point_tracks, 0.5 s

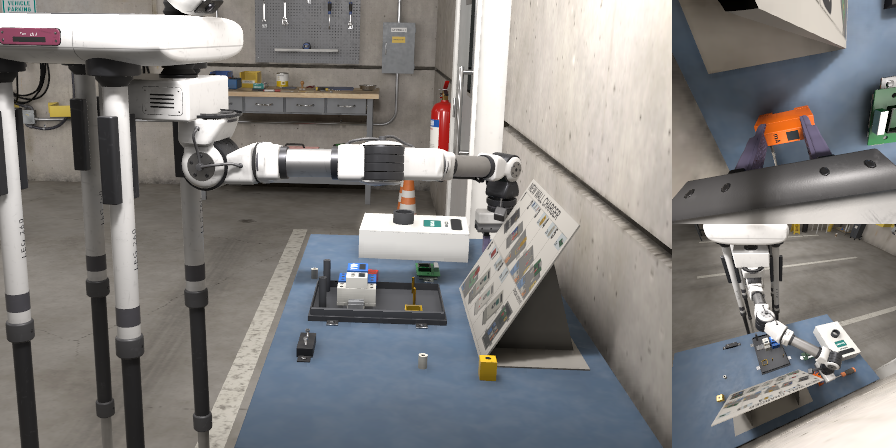R 385 86 1867, -1 97 25, -100 -1 -1, 44. Base. Camera 584, 1 -97 -24
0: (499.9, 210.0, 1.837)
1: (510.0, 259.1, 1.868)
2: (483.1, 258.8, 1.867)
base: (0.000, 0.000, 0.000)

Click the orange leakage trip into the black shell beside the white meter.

0: (501.3, 189.4, 1.825)
1: (508.9, 239.2, 1.856)
2: (486.9, 238.9, 1.855)
